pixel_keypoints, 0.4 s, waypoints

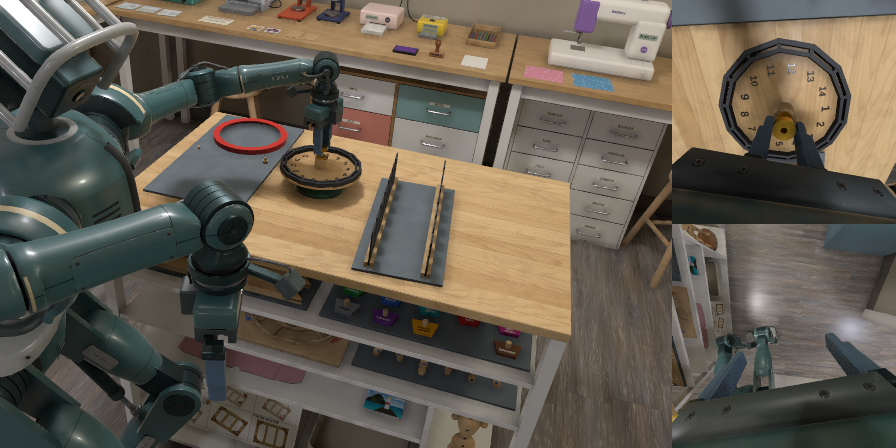R -142 164 788, -7 83 55, 3 56 -83, 110. L -35 -196 1588, -6 84 55, 52 -44 73, 29. Base. Camera 835, 7 -83 -55

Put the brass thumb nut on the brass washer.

R384581500 L488319501487384495483388508 B500500500
